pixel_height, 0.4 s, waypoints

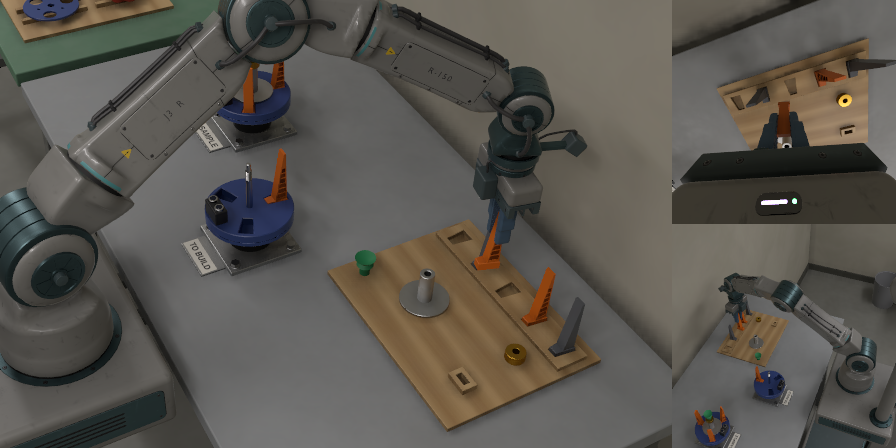R 268 985 1082, 0 100 0, 29 0 -96, 16. Base. Camera 1113, 2 67 74, 100 -4 0

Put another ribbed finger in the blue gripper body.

R438203163499557501484 B500500500
